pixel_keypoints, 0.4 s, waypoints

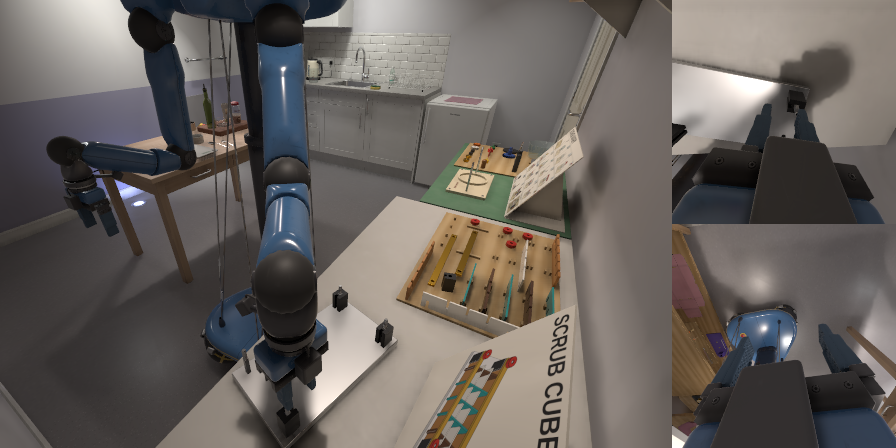R -681 7 895, -1 85 52, -90 -24 36, 94. L -62 259 487, 0 85 52, -72 36 -60, 35. Base. Camera 1400, 1 -85 -53

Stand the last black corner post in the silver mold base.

R249446500 L504619616492709603512677603 B500500500
